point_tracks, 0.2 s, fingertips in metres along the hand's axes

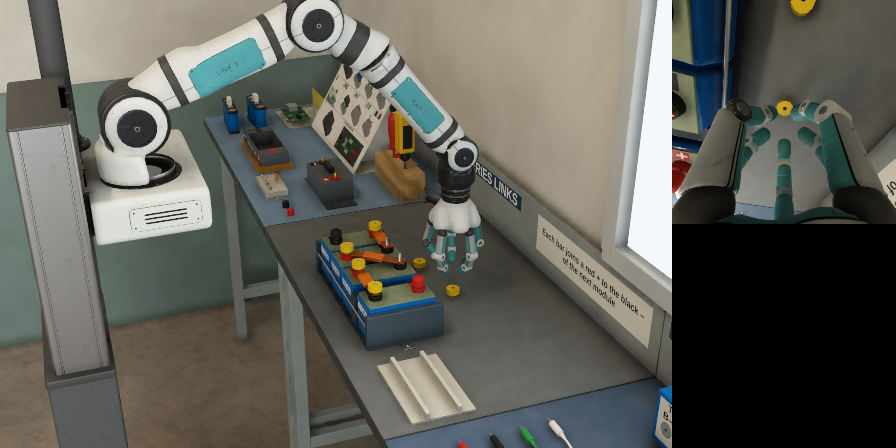R 246 81 1923, 3 90 44, 94 13 -31, 37, tips 0 -26 147, 25 -8 147, 16 21 147, -15 21 147, -25 -8 147. Base. Camera 1858, -3 -90 -44
0: (453.8, 209.8, 1.869)
1: (438.9, 259.6, 1.931)
2: (465.5, 263.3, 1.914)
3 thumb: (0.000, -0.026, 0.147)
4 index: (0.025, -0.008, 0.147)
5 middle: (0.016, 0.021, 0.147)
6 ring: (-0.015, 0.021, 0.147)
7 little: (-0.025, -0.008, 0.147)
base: (0.000, 0.000, 0.000)

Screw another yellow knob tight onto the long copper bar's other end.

0: (454.0, 218.0, 1.879)
1: (439.1, 269.4, 1.933)
2: (466.4, 268.7, 1.931)
3 thumb: (0.000, -0.027, 0.147)
6 ring: (-0.015, 0.022, 0.147)
